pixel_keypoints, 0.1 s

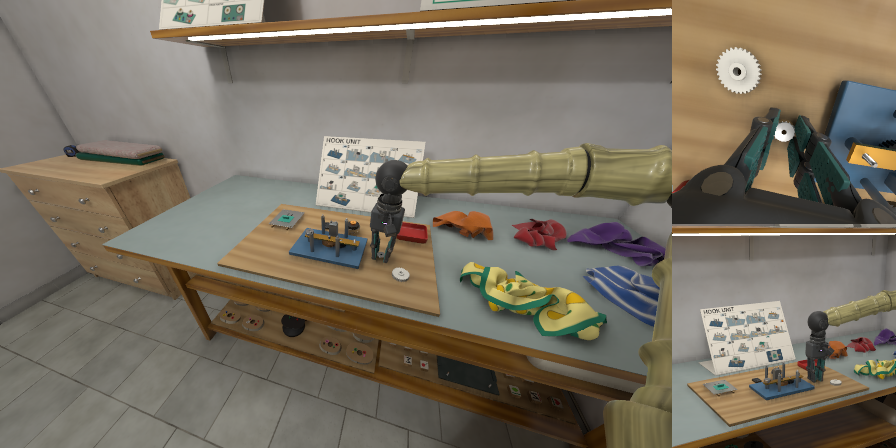R 137 83 670, -1 84 54, -92 -22 32, 23. Base. Head -7 32. Camera 466, 0 -84 -54

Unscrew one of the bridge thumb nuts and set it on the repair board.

R550489501554544498536536503 B500500500
